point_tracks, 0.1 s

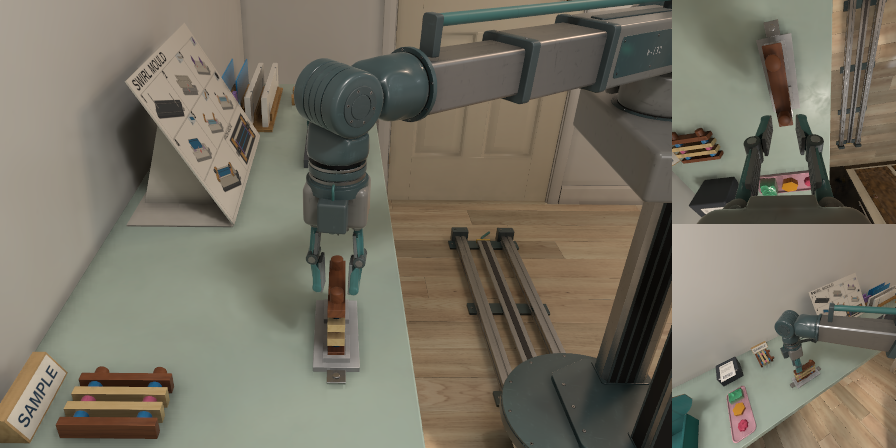R 1 66 743, -1 86 50, 99 7 -11, 30. Camera 554, 1 -86 -50
0: (336.3, 189.7, 0.683)
1: (315.3, 275.5, 0.746)
2: (355.9, 279.0, 0.740)

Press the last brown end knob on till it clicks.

0: (336.3, 195.3, 0.686)
1: (315.4, 280.2, 0.749)
2: (355.7, 283.7, 0.744)
